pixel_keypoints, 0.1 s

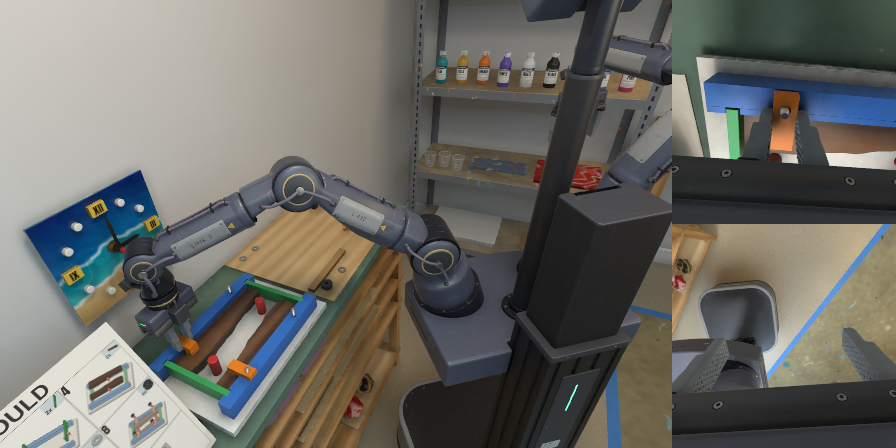R 660 -250 1096, 7 83 56, 98 -17 12, 110. L -333 252 849, 9 83 55, 46 -53 72, 21. Base. Camera 1591, -7 -83 -56

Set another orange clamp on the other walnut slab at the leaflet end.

R745301500712370500753361500 L329613501355659505337686496 B500500500
